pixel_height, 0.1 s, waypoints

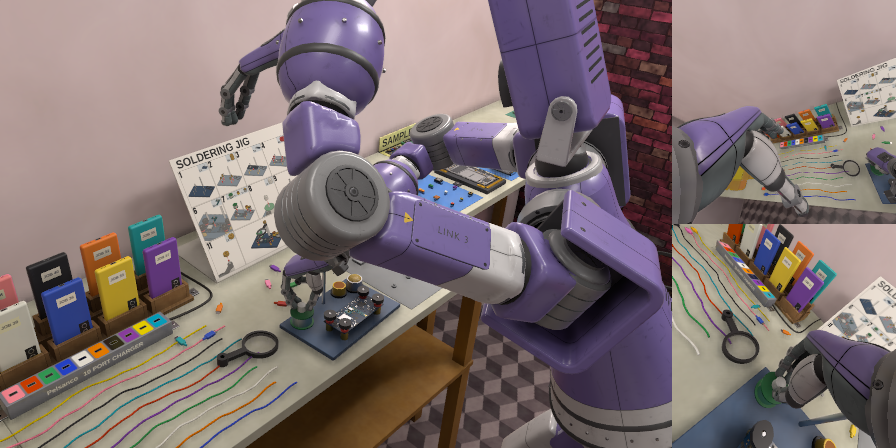R -49 817 1026, -1 100 0, -94 -1 34, 14, tips 16 31 124, 24 61 125, 6 58 125, -10 40 58. L -79 336 834, 0 100 0, 94 0 -34, 96, tips 15 12 123, 21 -106 124, 4 -106 125, -13 -107 122. Base. Camera 877, 1 52 85, 100 -3 0

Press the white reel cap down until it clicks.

R301302060500501499504t500499500i500502500m500504500r500500500 L273118541500500500500 B500500500
